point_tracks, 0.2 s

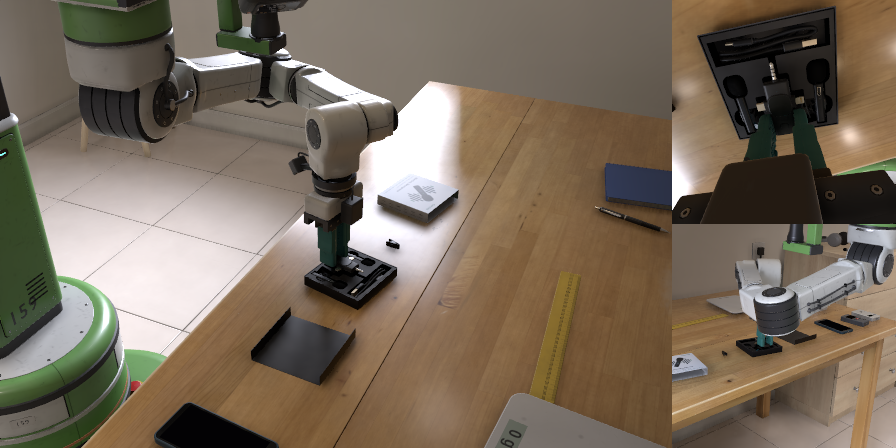R -3 48 1183, 0 85 53, -60 42 -68, 21. Camera 716, 0 -84 -54
0: (333.1, 189.0, 1.120)
1: (340.4, 246.6, 1.197)
2: (325.3, 257.8, 1.169)

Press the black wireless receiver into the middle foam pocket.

0: (332.5, 191.4, 1.122)
1: (337.8, 250.3, 1.196)
2: (326.9, 258.4, 1.176)
